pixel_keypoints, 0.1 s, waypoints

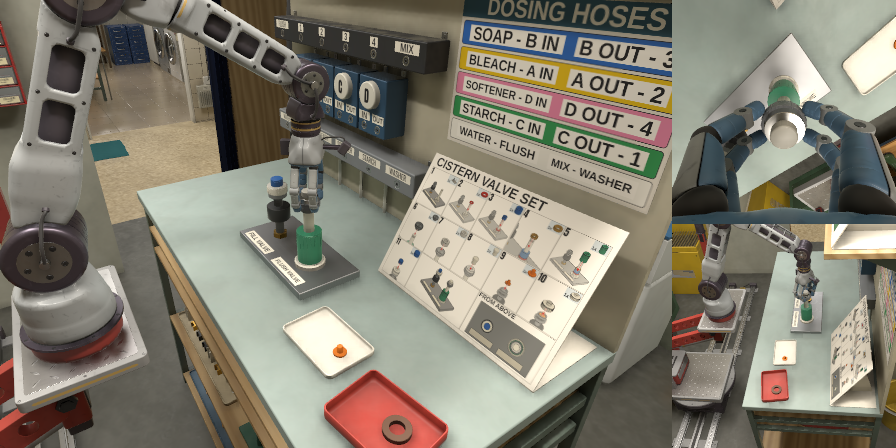R -61 -52 983, 0 87 49, -10 48 -87, 41, tips 20 -28 146, 18 28 146, -18 29 146, -18 -28 146. Camera 621, 0 -87 -49

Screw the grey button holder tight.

R470384500473453503469473497t498498501i500502501m500502500r500498501
